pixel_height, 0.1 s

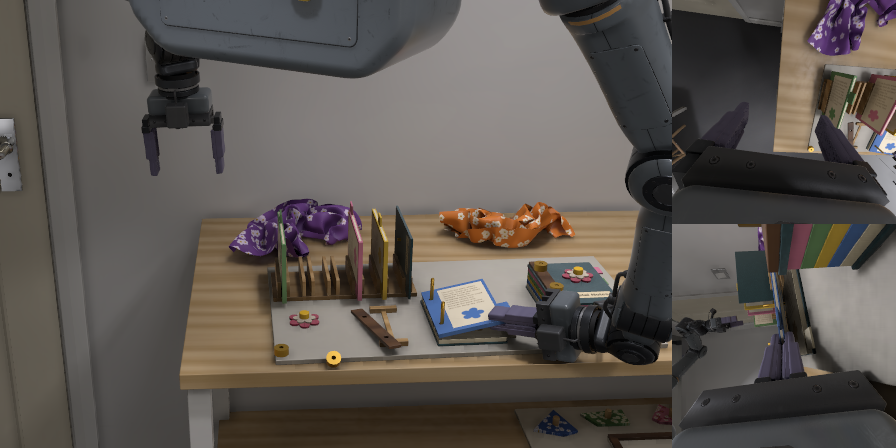R 255 686 1316, -83 17 54, 21 98 1, 6. L -235 505 1491, 5 100 5, 100 -5 -1, 94. Base. Camera 731, 0 38 93, 100 -1 0

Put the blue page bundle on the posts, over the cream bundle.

R499317045500500500513 B500500500
